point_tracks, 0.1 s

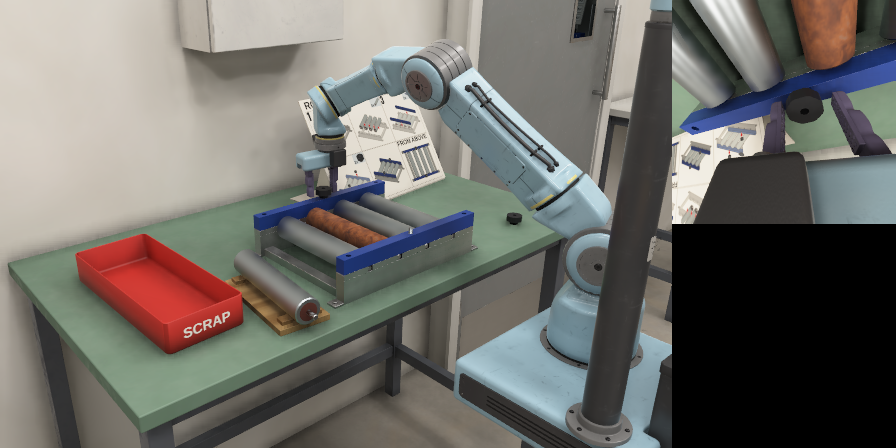R -11 -84 1463, 2 92 39, -86 22 -47, 48. Base. Camera 589, -1 -93 -38
0: (328.9, 133.6, 1.416)
1: (342.9, 182.9, 1.479)
2: (317.1, 188.6, 1.447)
base: (0.000, 0.000, 0.000)

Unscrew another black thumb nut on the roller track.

0: (328.0, 134.8, 1.415)
1: (334.5, 185.7, 1.468)
2: (323.9, 188.0, 1.455)
